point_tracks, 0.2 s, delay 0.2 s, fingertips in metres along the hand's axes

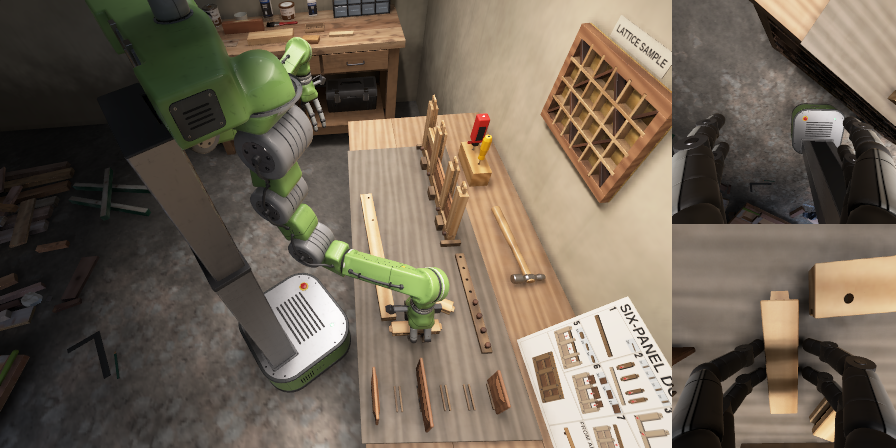R 229 296 969, 7 62 78, -2 -78 62, 41, tips 19 -29 147, 18 29 147, -18 29 147, -18 -29 147. L -104 -414 1306, 7 62 78, 58 61 -54, 126, tips 18 74 147, 18 -74 147, -18 -74 147, -18 74 147. Base. Camera 989, -8 -62 -78
0: (419.5, 308.0, 0.875)
1: (416.1, 336.0, 0.950)
2: (412.5, 315.3, 0.988)
3 thumb: (0.019, -0.029, 0.147)
4 index: (0.018, 0.029, 0.147)
5 middle: (-0.018, 0.029, 0.147)
6 ring: (-0.018, -0.029, 0.147)
10: (303.8, 87.9, 1.212)
11: (318.7, 125.3, 1.266)
12: (298.6, 108.6, 1.345)
13 thumb: (0.018, 0.074, 0.147)
14 index: (0.018, -0.074, 0.147)
15 middle: (-0.018, -0.074, 0.147)
16 ring: (-0.018, 0.074, 0.147)
base: (0.000, 0.000, 0.000)

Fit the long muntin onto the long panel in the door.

0: (419.5, 308.1, 0.874)
1: (415.2, 330.8, 0.959)
2: (413.4, 320.2, 0.978)
3 thumb: (0.019, -0.012, 0.143)
4 index: (0.018, 0.008, 0.141)
5 middle: (-0.018, 0.007, 0.141)
6 ring: (-0.018, -0.008, 0.141)
